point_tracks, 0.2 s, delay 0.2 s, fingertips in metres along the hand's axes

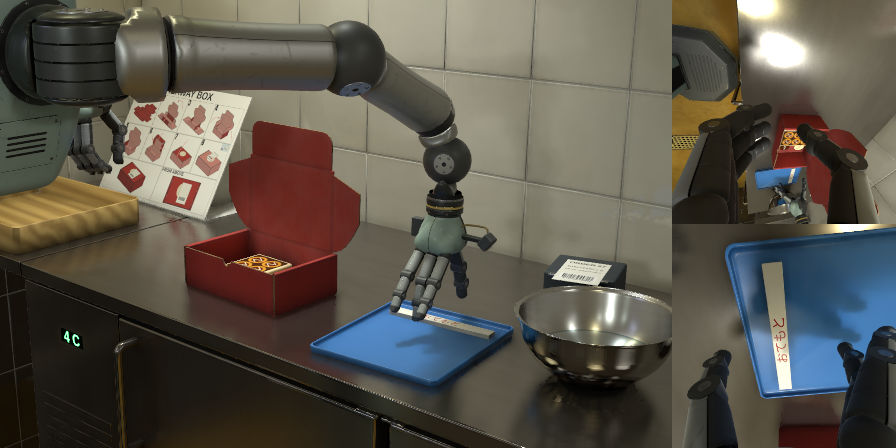R 171 124 1667, -2 97 26, -59 19 -78, 126, tips 0 -73 146, 23 99 133, 0 71 148, -23 101 130. L -421 -116 1866, 28 91 31, 57 -41 71, 29, tips 0 24 145, 23 -22 147, 0 -23 146, -23 -23 146. Base. Camera 632, 0 -96 -28
0: (442.7, 228.2, 1.637)
1: (461.1, 287.8, 1.724)
2: (415.4, 310.2, 1.610)
3 thumb: (0.000, -0.073, 0.146)
4 index: (0.023, 0.099, 0.133)
5 middle: (0.000, 0.071, 0.148)
6 ring: (-0.023, 0.101, 0.130)
10: (83.3, 97.9, 1.830)
11: (116.0, 154.8, 1.884)
12: (96.6, 164.7, 1.849)
13 thumb: (0.000, 0.024, 0.145)
14 index: (0.023, -0.022, 0.147)
15 middle: (0.000, -0.023, 0.146)
16 ring: (-0.023, -0.023, 0.146)
base: (0.000, 0.000, 0.000)

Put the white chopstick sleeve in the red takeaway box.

0: (442.6, 228.2, 1.637)
1: (460.6, 288.1, 1.723)
2: (415.9, 310.0, 1.611)
3 thumb: (0.000, -0.072, 0.145)
4 index: (0.023, 0.103, 0.129)
5 middle: (0.000, 0.071, 0.147)
6 ring: (-0.023, 0.102, 0.129)
10: (83.2, 97.9, 1.830)
11: (116.1, 154.8, 1.884)
12: (96.5, 164.7, 1.849)
14 index: (0.023, -0.022, 0.146)
16 ring: (-0.023, -0.022, 0.146)
